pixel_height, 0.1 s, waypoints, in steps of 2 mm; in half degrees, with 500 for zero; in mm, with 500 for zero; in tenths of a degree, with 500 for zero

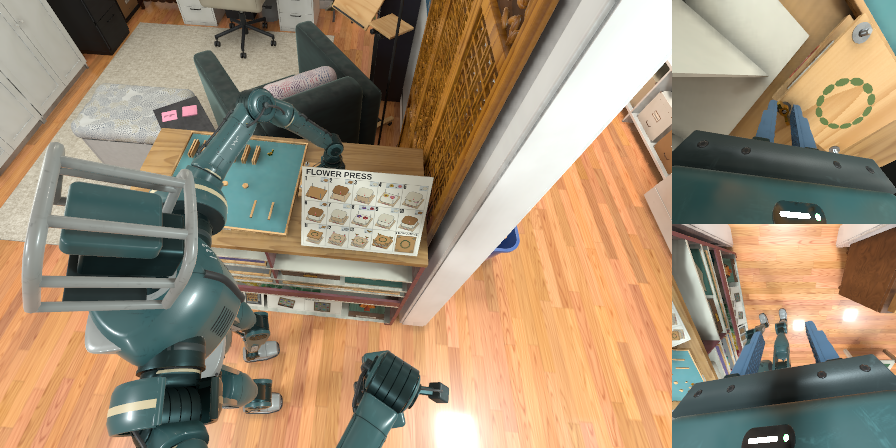R 84 709 57, 0 100 0, 13 0 -99, 58. L -2 1020 788, -1 100 -6, -38 6 92, 19. Base. Camera 1952, 1 85 52, 100 -1 0

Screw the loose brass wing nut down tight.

R375393621 L331186466500501500495 B500500500
